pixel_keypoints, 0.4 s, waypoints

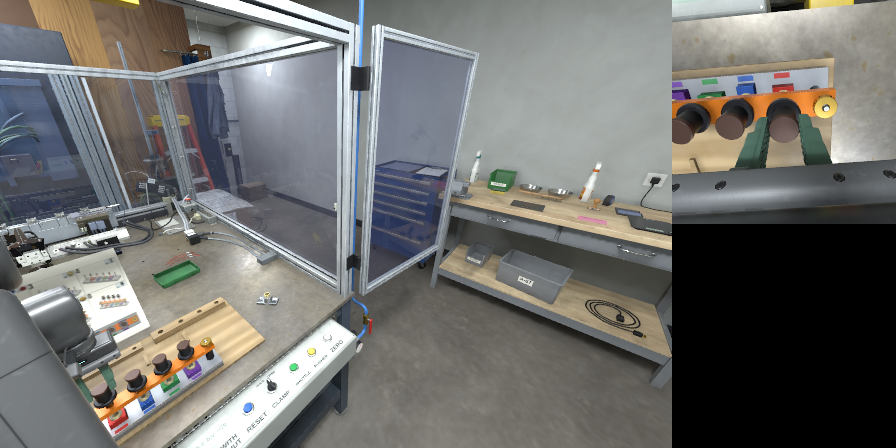R -520 364 556, 0 91 42, -67 31 -68, 29. Base. Camera 707, 0 -91 -42

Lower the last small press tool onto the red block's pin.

R244695511279740504256760517 B500500500
